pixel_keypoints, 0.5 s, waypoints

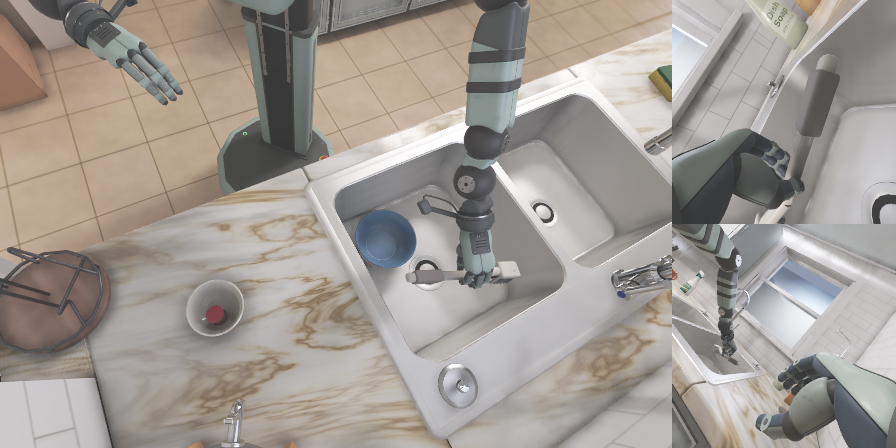R -268 -216 549, 49 60 64, 59 32 -74, 45, tips 13 11 105, 17 68 105, 4 68 106, -10 68 102. L 256 103 688, 7 57 82, -13 -81 58, 12, tips 12 -24 104, 17 -48 106, 3 -49 105, -10 -46 102. Camera 1528, 10 -39 -92

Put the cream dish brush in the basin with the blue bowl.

R264188500328298503338299497t500500500i500500500m500500500r500500500 L625544588611579570614591581t503467484i499520490m501510494r501504499
